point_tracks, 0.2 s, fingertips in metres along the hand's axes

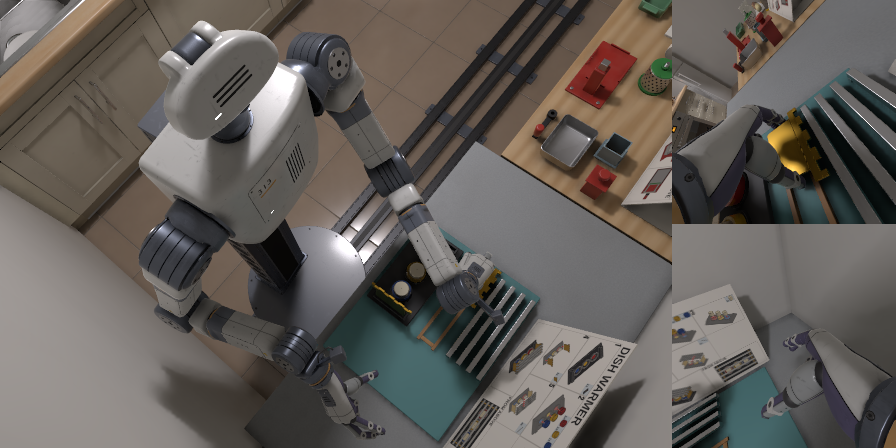R 83 376 1153, 77 17 62, 5 95 -32, 96, tips 15 -11 123, 23 104 125, 7 105 125, -10 40 66, -22 39 60. L 355 142 1405, 5 30 95, -63 75 -20, 87, tips 15 5 125, 24 -97 126, 6 -97 125, -10 -41 61, -21 -40 56. Base. Camera 1421, -9 -34 -94
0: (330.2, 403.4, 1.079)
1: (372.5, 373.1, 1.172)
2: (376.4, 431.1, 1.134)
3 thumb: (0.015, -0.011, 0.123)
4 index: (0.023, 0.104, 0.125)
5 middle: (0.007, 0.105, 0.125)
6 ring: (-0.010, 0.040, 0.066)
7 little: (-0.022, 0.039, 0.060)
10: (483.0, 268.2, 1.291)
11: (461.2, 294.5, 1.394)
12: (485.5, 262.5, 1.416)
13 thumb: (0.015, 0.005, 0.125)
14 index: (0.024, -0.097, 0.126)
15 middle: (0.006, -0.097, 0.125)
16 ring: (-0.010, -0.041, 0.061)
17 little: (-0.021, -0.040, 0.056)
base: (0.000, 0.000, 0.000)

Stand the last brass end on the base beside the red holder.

0: (330.2, 403.4, 1.079)
1: (372.5, 373.1, 1.171)
2: (376.4, 431.1, 1.134)
3 thumb: (0.015, -0.011, 0.124)
6 ring: (-0.010, 0.041, 0.066)
7 little: (-0.021, 0.039, 0.060)
10: (483.1, 268.0, 1.289)
11: (463.1, 292.0, 1.395)
12: (483.9, 264.7, 1.413)
13 thumb: (0.015, -0.015, 0.127)
14 index: (0.023, -0.088, 0.127)
15 middle: (0.006, -0.085, 0.125)
16 ring: (-0.010, -0.041, 0.060)
17 little: (-0.021, -0.040, 0.054)
